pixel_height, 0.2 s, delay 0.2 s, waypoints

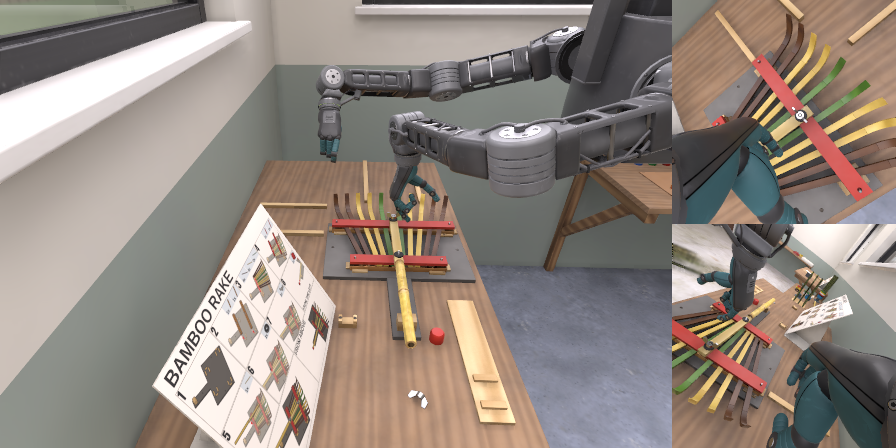R -6 469 1091, 0 100 0, -4 0 -100, 25, tips 16 19 106, 16 75 108, 6 43 74, -10 40 66. L 222 533 920, 67 74 -10, 74 -67 -1, 53, tips 15 0 124, 15 -93 125, 7 -44 74, -10 -40 66. Base. Camera 650, 0 54 84, 100 0 0

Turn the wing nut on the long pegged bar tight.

R334159180500500500499t500501500i500500500m500500500r500500500 L411202116474452524499t500500500i501501500m500500500r500500500 B500500500
